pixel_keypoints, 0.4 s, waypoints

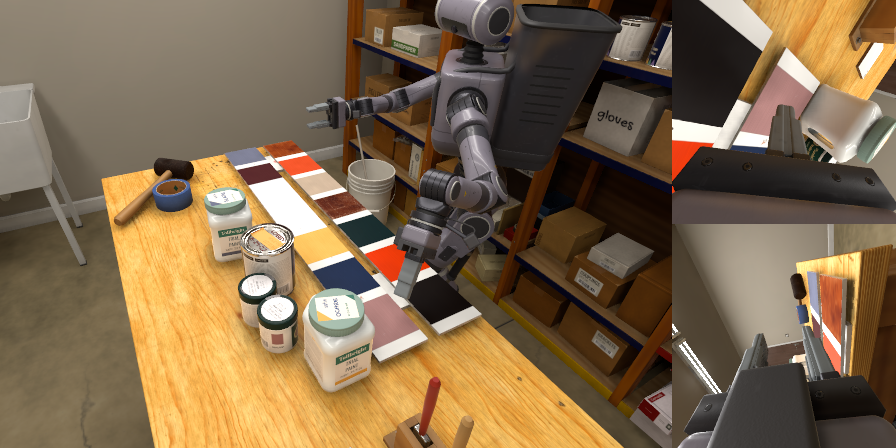R -85 -359 1436, -89 27 -36, 2 82 57, 46. L 128 127 809, -32 95 4, -46 -12 -88, 0. Camera 1588, 2 -82 -57

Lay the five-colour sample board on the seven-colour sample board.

R503324497472326499474352504 L601549462582645442585645444
